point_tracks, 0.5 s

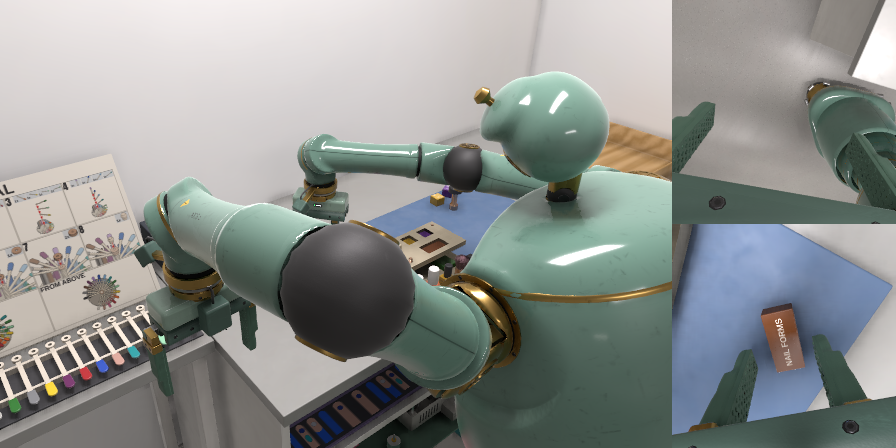R -33 41 1268, 0 85 52, -97 -12 19, 47. L -161 174 735, 0 86 51, 75 -34 56, 110. Base. Camera 745, 0 -86 -52
0: (319.6, 193.2, 1.205)
1: (335.1, 243.5, 1.261)
2: (305.3, 239.5, 1.274)
10: (196.3, 283.7, 0.674)
11: (250.8, 336.5, 0.772)
12: (161.0, 385.0, 0.699)
base: (0.000, 0.000, 0.000)

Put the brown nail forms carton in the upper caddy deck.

0: (319.4, 198.4, 1.213)
1: (334.9, 248.0, 1.269)
2: (305.3, 244.1, 1.281)
10: (196.4, 283.6, 0.674)
11: (250.9, 336.4, 0.772)
12: (161.1, 385.0, 0.699)
